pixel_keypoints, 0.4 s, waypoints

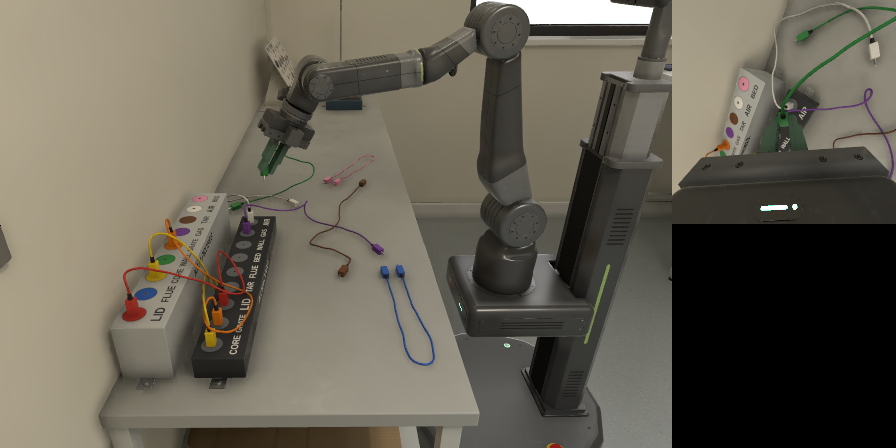R -153 -127 1099, -49 80 35, 74 17 65, 13. Base. Camera 567, 0 -89 -46

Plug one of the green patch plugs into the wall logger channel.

R467381439433447452439446449 B500500500
